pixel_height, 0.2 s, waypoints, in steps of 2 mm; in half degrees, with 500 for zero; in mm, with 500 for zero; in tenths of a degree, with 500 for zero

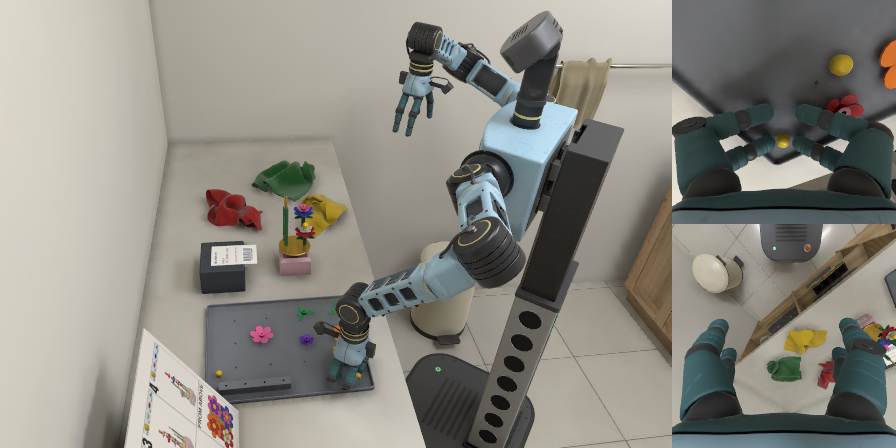R 243 666 1387, 0 100 0, -53 0 -85, 112, tips 19 -66 131, 19 66 131, -19 66 131, -19 -66 131. L 87 1016 818, 0 100 0, 44 0 90, 18, tips 19 17 109, 19 -17 109, -19 -17 109, -19 17 109. Base. Camera 1855, 3 59 81, 100 -6 0

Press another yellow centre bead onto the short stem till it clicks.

R412119595500500500500 L348377416500499500493t500495500i500505500m500505500r500495500 B500500500
